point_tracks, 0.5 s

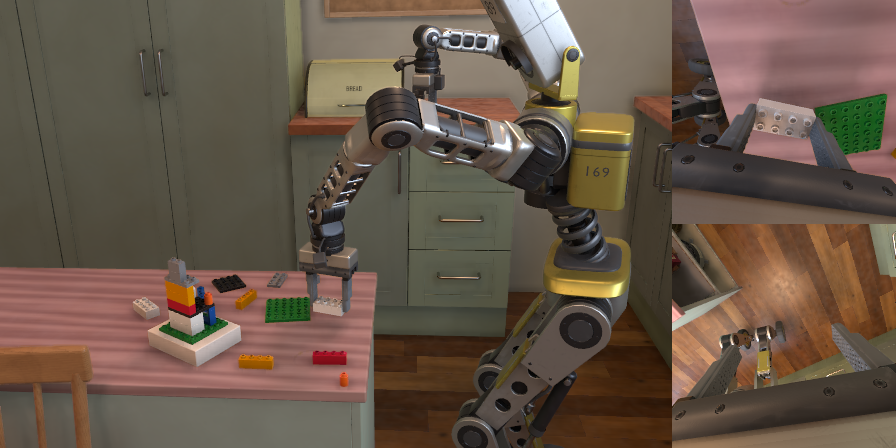R 241 -286 1903, 3 93 36, 38 -34 86, 110. L -13 162 1468, 3 93 36, -92 -12 37, 62. Base. Camera 725, -3 -93 -36
0: (425.9, 71.1, 1.860)
1: (418.4, 121.6, 1.847)
2: (431.4, 111.3, 1.959)
10: (327.1, 248.1, 1.425)
11: (310.8, 298.3, 1.484)
12: (347.4, 304.6, 1.453)
base: (0.000, 0.000, 0.000)

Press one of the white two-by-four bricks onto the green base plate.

10: (326.1, 250.5, 1.406)
11: (310.2, 304.6, 1.451)
12: (345.7, 304.4, 1.447)
